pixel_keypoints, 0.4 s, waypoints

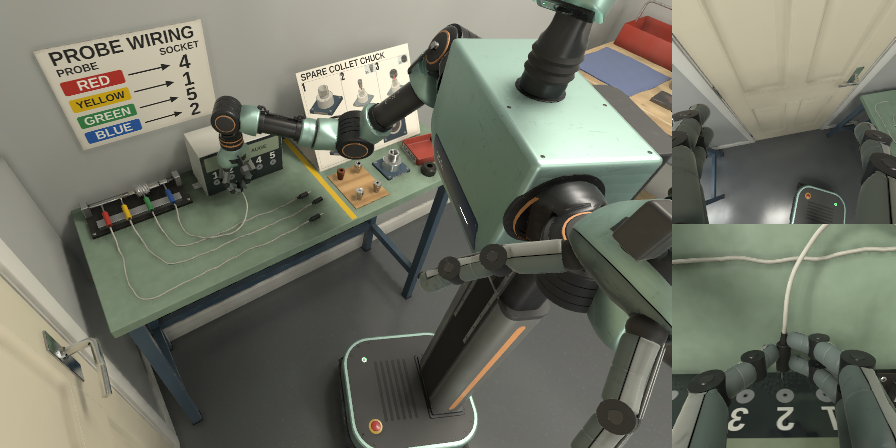R -273 -108 1161, -5 65 76, -82 40 -40, 7, tips 0 -13 145, 12 11 146, -12 11 146. L 106 96 282, -72 62 31, -34 -71 62, 126, tips 0 75 145, 12 -74 147, -12 -74 147. Base. Camera 883, 6 -65 -76

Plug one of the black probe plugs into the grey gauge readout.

R396392508405439507399443509t500516493i500488495m500489496 L819550502600580501725868501 B500500500
